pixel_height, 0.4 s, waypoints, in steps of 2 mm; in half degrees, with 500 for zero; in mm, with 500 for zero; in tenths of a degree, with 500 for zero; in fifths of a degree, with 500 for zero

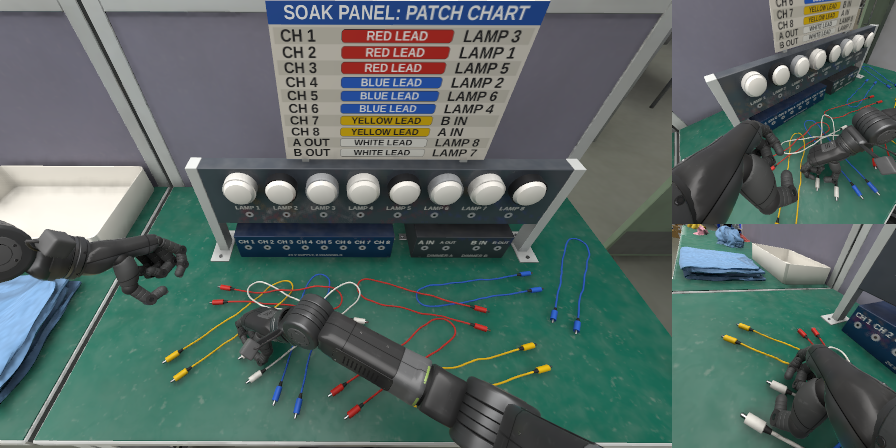R -183 674 255, -30 91 -28, -67 0 74, 13, tips 17 27 106, 18 66 107, 6 43 74, -10 40 66, -21 39 60. L -272 457 282, 46 86 -21, -32 -6 -95, 13, tips 17 -27 106, 18 -66 108, 6 -43 75, -10 -40 66, -22 -39 60. Base. Head 0 47. Camera 1485, 0 73 68, 100 0 0

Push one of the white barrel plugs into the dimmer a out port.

R250352396500499500500t500500500i500500500m500500500r500500500l500500500 L174285514500500500501t500500500i500500500m500500500r500500500l501500500 B500500500
